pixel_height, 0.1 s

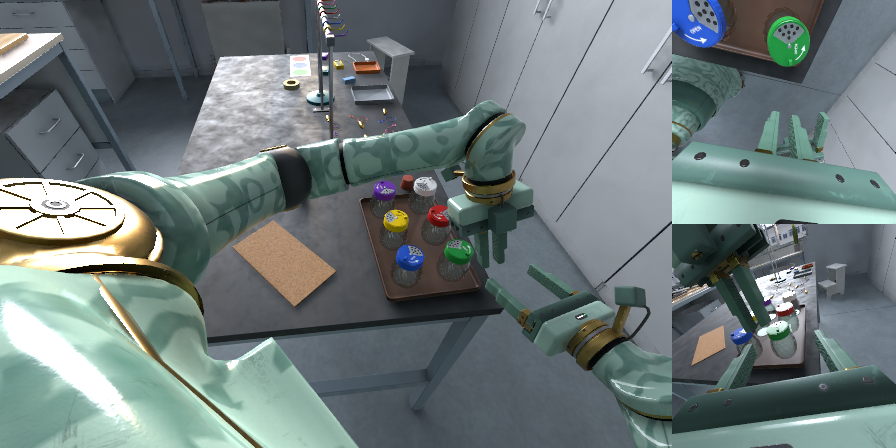R 301 460 302, -36 22 91, 93 6 35, 82. L 258 430 327, 26 93 -27, 96 -21 20, 15. Camera 582, 0 73 68, 100 0 0

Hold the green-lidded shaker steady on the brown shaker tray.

R495284089498499495500 L482257130513482522500
